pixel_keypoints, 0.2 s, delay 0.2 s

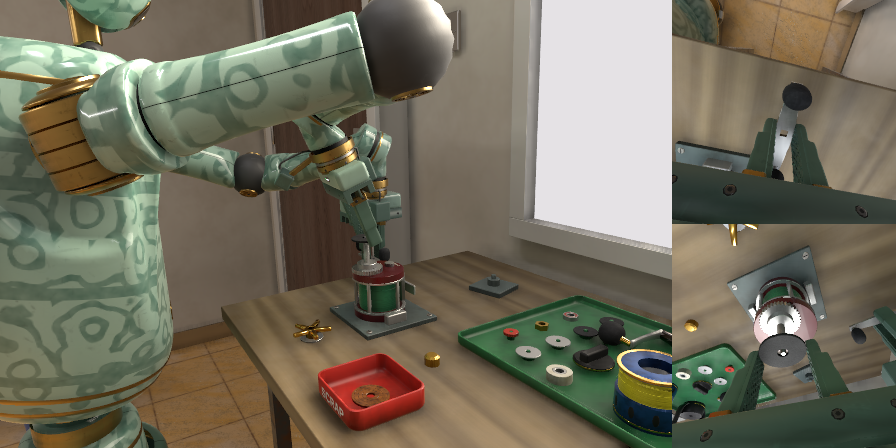R 49 15 783, 38 87 31, -29 -21 93, 45. L 72 62 966, 5 97 23, 89 -15 43, 17. Base. Camera 1146, -6 -97 -23

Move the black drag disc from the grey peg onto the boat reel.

R501414501536522508524510496 L533456500539545496531548504 B500500500
